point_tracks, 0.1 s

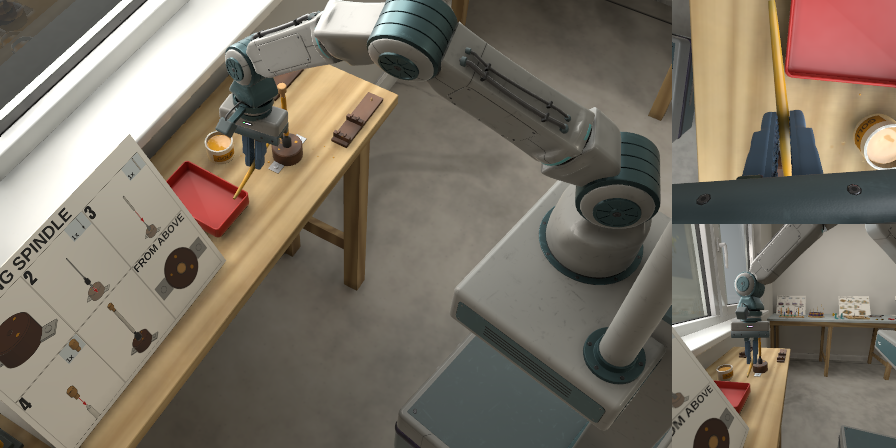R -147 -116 1506, -5 66 75, -93 -31 21, 9. Base. Camera 1276, -1 -56 -83
0: (252.6, 107.9, 1.416)
1: (261.1, 161.2, 1.503)
2: (246.8, 156.5, 1.509)
base: (0.000, 0.000, 0.000)

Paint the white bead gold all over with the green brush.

0: (242.3, 98.2, 1.410)
1: (249.5, 151.1, 1.498)
2: (239.7, 147.6, 1.503)
